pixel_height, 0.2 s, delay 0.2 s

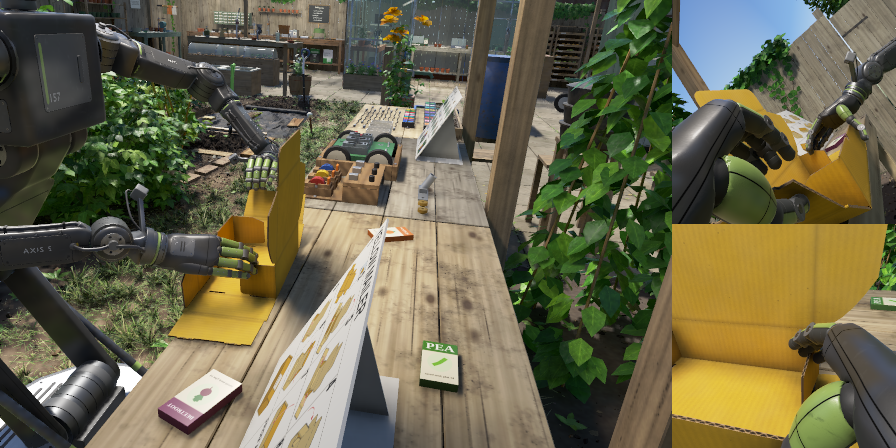R -197 457 910, 34 69 64, 94 -29 -19, 96, tips 16 -20 119, 21 113 119, 6 114 121, -13 115 117, -28 111 98. L -187 408 1223, -2 58 -81, 1 81 58, 32, tips 15 -23 125, 21 -69 125, 4 -70 125, -12 -70 122, -28 -72 109. Base. Camera 514, 2 37 93, 100 -5 0

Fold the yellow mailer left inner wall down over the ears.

R221268043502500507500t500499500i500500500m482487501r507492502l500501499 L247182145483507501496t499497500i500500500l500499500 B500500500
